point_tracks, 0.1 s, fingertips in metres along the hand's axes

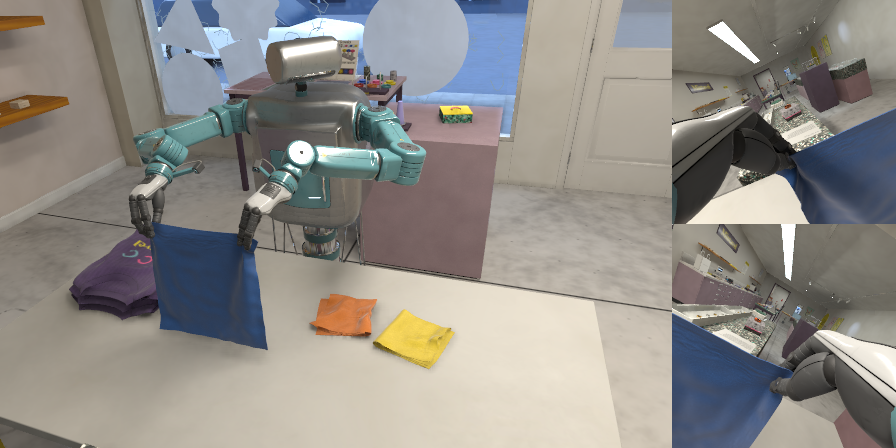R -422 18 1101, 11 99 0, -40 4 -91, 0, tips 16 40 125, 22 52 126, 5 45 124. L -194 37 1024, -38 91 18, 19 -11 98, 0, tips 13 -43 124, 22 -48 125, 4 -48 126. Base. Camera 1618, -4 -88 -48
0: (144.3, 178.7, 1.101)
1: (153.2, 230.8, 1.110)
2: (146.6, 231.3, 1.091)
3 thumb: (0.016, 0.040, 0.125)
4 index: (0.022, 0.052, 0.126)
5 middle: (0.005, 0.045, 0.124)
10: (263.7, 188.3, 1.003)
11: (245.2, 239.6, 1.034)
12: (241.7, 241.0, 1.014)
13 thumb: (0.013, -0.043, 0.124)
14 index: (0.022, -0.048, 0.125)
15 middle: (0.004, -0.048, 0.126)
base: (0.000, 0.000, 0.000)

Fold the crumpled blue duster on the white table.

0: (146.8, 186.4, 1.112)
1: (156.0, 237.9, 1.122)
2: (149.5, 238.6, 1.104)
3 thumb: (0.020, 0.076, 0.106)
4 index: (0.018, 0.027, 0.113)
5 middle: (0.005, 0.035, 0.118)
10: (265.4, 196.2, 1.014)
11: (247.1, 246.5, 1.046)
12: (243.7, 248.1, 1.027)
13 thumb: (0.019, -0.079, 0.106)
14 index: (0.018, -0.026, 0.113)
15 middle: (0.005, -0.035, 0.118)
